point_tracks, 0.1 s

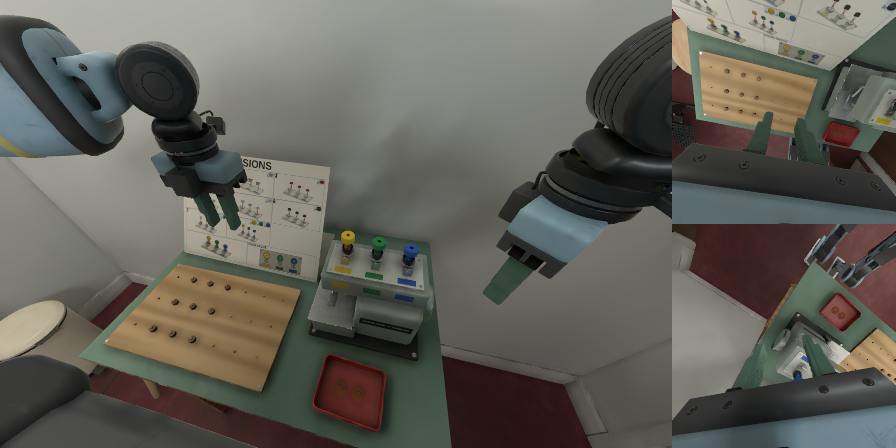R 214 68 276, 0 75 67, -83 37 -42, 50. L -197 -7 393, 0 75 66, 97 15 -17, 31. Base. Head 13 41. Camera 505, 0 -75 -66
0: (579.6, 198.9, 0.196)
1: (522.2, 265.5, 0.290)
2: (493.3, 293.0, 0.261)
10: (194.3, 153.6, 0.314)
11: (235.7, 221.3, 0.388)
12: (209.7, 216.9, 0.397)
base: (0.000, 0.000, 0.000)
head: (0.230, 0.723)

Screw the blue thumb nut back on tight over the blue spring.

0: (603.2, 203.1, 0.185)
1: (536.4, 271.4, 0.279)
2: (508.0, 300.7, 0.250)
10: (194.8, 153.3, 0.314)
11: (235.8, 221.0, 0.389)
12: (209.8, 216.6, 0.397)
head: (0.228, 0.723)
